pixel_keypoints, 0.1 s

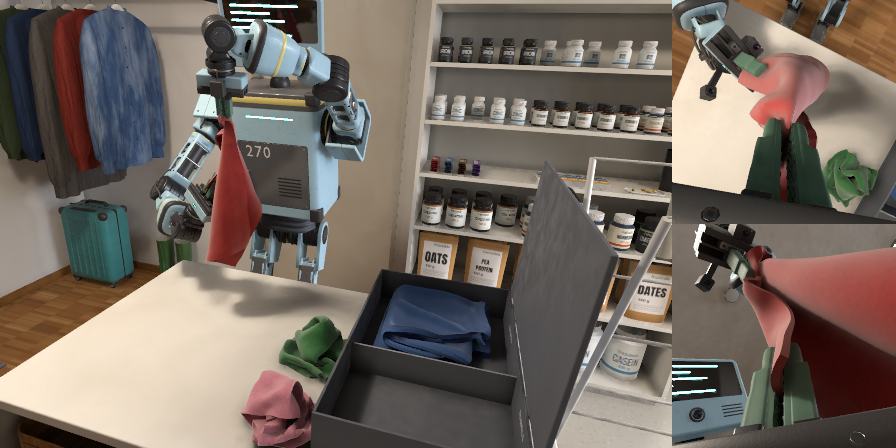R -323 -127 1205, 57 -69 -45, 60 72 -35, 3. L -278 -258 1105, -7 82 58, 99 11 -4, 6. Base. Camera 1467, 4 -94 -35

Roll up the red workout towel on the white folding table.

R359472500378425500380431502 L387278496394349501386347499 B500500500
